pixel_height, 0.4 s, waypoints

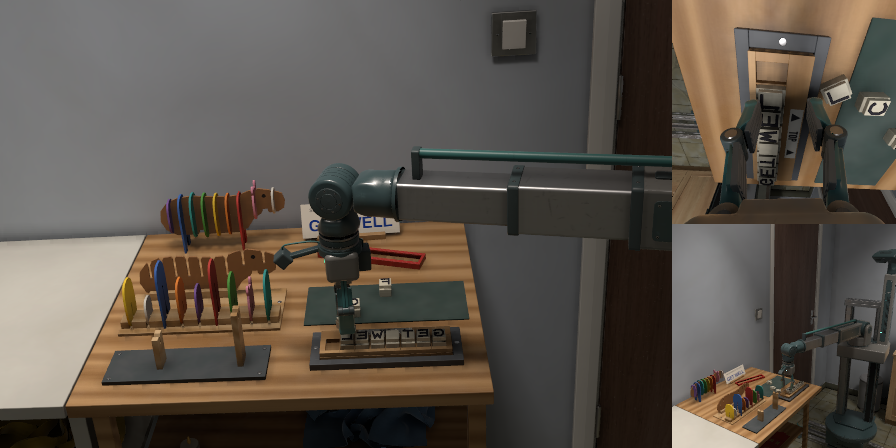R -45 824 1298, 0 100 0, -8 0 100, 44. Camera 891, -3 45 89, 100 7 0

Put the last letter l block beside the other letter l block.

R343296068501447501500
